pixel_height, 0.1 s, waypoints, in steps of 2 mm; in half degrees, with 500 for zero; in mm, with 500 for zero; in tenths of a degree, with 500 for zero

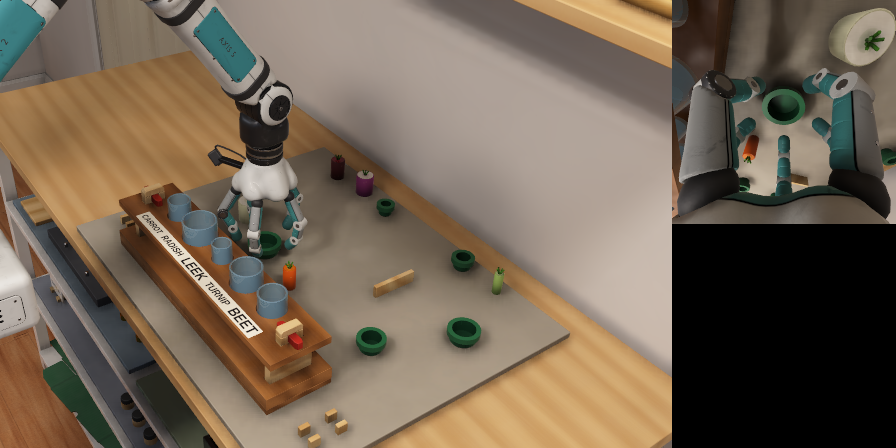R -88 826 1135, 0 100 -1, 99 0 12, 79, tips 0 -47 147, 45 -15 147, 28 39 147, -28 39 147, -45 -15 147. Base. Camera 1729, 2 58 82, 100 -4 0

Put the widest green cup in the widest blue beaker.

R264236447500500500492t500505500i495502500m497495500r503496500l505502500 B500500500
